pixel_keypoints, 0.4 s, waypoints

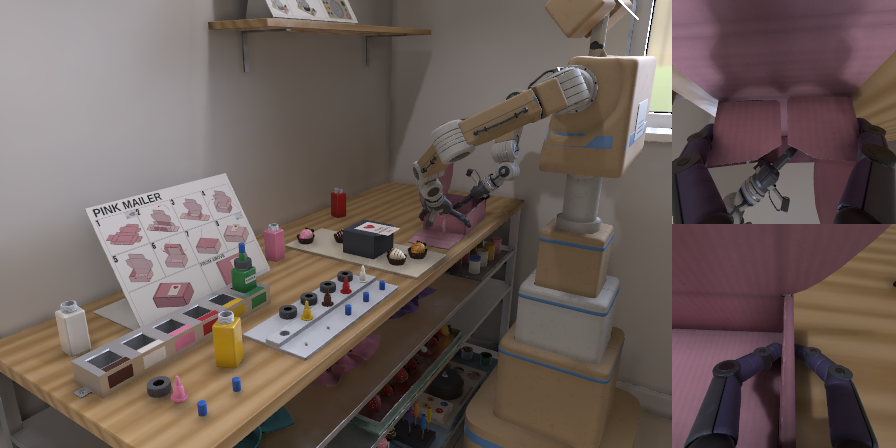R 449 -64 1956, -64 51 57, 51 -27 81, 5, tips 0 -9 144, 0 13 146. L 370 -7 1763, 38 48 79, -85 -15 50, 126, tips 0 82 140, 0 -80 140. Base. Camera 578, -1 -95 -31

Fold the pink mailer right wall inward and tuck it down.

R642446502617473504618472499t500508496i500482493 L600470501588491501629501500t500488505i500521507
